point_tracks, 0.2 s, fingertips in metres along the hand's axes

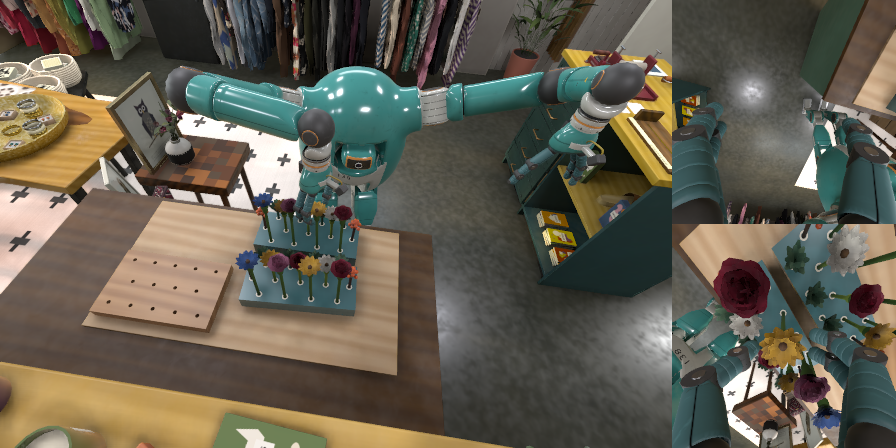R -49 -38 777, -5 62 78, -58 62 -53, 54, tips 0 -36 145, 12 35 146, -12 35 146. L 502 -111 749, -5 61 79, -100 4 -9, 126, tips 0 75 145, 12 -74 147, -12 -74 147. Base. Camera 823, 5 -61 -79
0: (315.5, 172.3, 0.683)
1: (324.5, 199.5, 0.796)
2: (306.2, 217.0, 0.757)
3 thumb: (0.000, -0.036, 0.145)
4 index: (0.012, 0.035, 0.146)
5 middle: (-0.012, 0.035, 0.146)
10: (575.1, 135.7, 0.654)
11: (514.0, 177.9, 0.742)
12: (570.3, 176.1, 0.755)
13 thumb: (0.000, 0.075, 0.145)
14 index: (0.012, -0.074, 0.147)
15 middle: (-0.012, -0.074, 0.147)
base: (0.000, 0.000, 0.000)

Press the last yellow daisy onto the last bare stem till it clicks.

0: (315.3, 167.4, 0.671)
1: (325.0, 195.2, 0.785)
2: (305.3, 213.9, 0.744)
3 thumb: (0.000, -0.039, 0.145)
4 index: (0.012, 0.038, 0.146)
5 middle: (-0.012, 0.038, 0.146)
10: (575.0, 135.6, 0.654)
11: (513.9, 177.8, 0.742)
12: (570.3, 176.1, 0.755)
